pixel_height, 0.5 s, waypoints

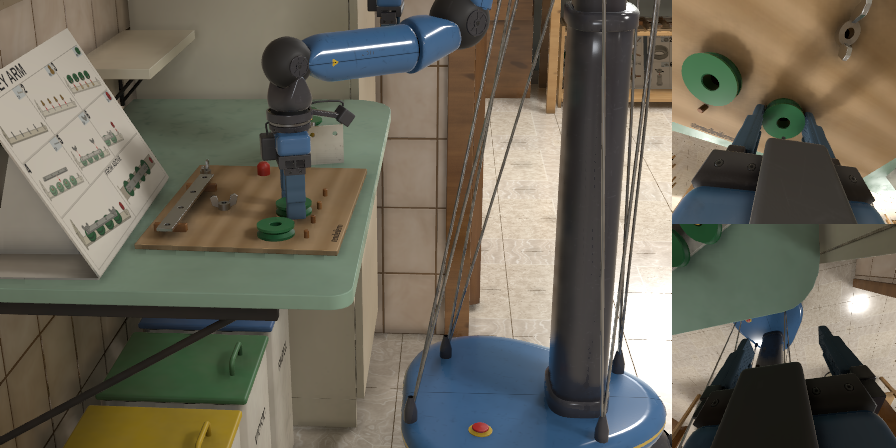R 102 466 2174, 0 100 0, 13 0 99, 94. L -80 574 1558, 0 100 0, -16 0 99, 55. Base. Camera 597, -1 36 93, 100 2 0

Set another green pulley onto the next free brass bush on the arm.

R390048130 L292173069500500500494 B500500500
